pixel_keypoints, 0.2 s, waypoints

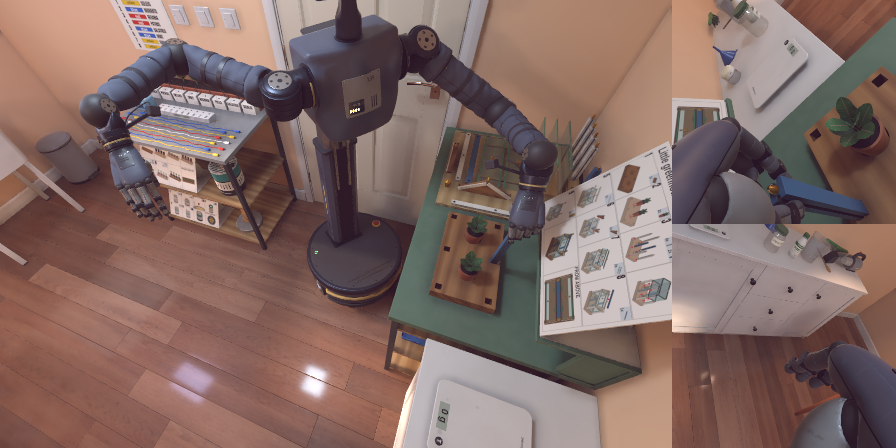R -447 -67 802, 8 61 79, 46 68 -57, 96, tips 15 -12 123, 21 106 124, 4 106 125, -13 107 122, -28 104 102. L 479 33 864, 19 64 74, 39 -74 55, 4, tips 16 -35 124, 16 -62 125, 7 -45 63, -10 -43 56, -22 -42 51. Base. Camera 913, -8 -61 -79

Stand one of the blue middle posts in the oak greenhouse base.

R296405500t500500500i500500500r500500500 L680470516671514509671519514t502484494i503517494r500501500l500500500 B500500500
